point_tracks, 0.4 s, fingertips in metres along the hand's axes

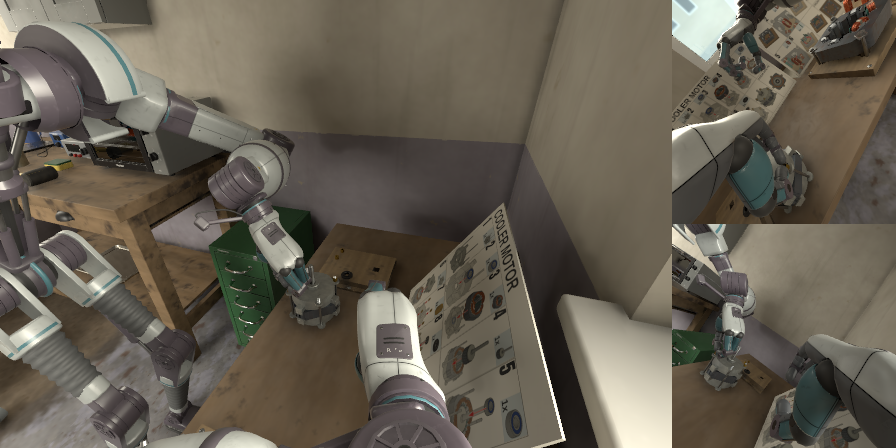R 62 164 438, 11 42 90, 7 -91 41, 19, tips 24 31 133, 25 86 135, 8 54 93. L -96 140 669, 17 77 62, -70 -35 63, 0, tips 24 -46 132, 27 -70 135, 9 -54 87. Base. Camera 535, -4 -86 -51
0: (380.4, 328.1, 0.330)
1: (377.8, 352.0, 0.430)
2: (378.2, 323.1, 0.446)
3 thumb: (0.024, 0.031, 0.133)
4 index: (0.025, 0.086, 0.135)
5 middle: (0.008, 0.054, 0.093)
10: (275.3, 247.3, 0.595)
11: (288.4, 284.6, 0.675)
12: (294.0, 289.0, 0.663)
13 thumb: (0.024, -0.046, 0.132)
14 index: (0.027, -0.070, 0.135)
15 middle: (0.009, -0.054, 0.087)
base: (0.000, 0.000, 0.000)

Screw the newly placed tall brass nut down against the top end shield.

0: (380.5, 327.8, 0.330)
1: (377.9, 351.9, 0.430)
2: (378.2, 322.9, 0.447)
3 thumb: (0.024, 0.030, 0.133)
5 middle: (0.008, 0.055, 0.093)
10: (274.5, 244.1, 0.606)
11: (292.3, 284.7, 0.676)
12: (291.7, 291.1, 0.659)
13 thumb: (0.025, -0.051, 0.130)
14 index: (0.028, -0.064, 0.133)
15 middle: (0.009, -0.055, 0.082)
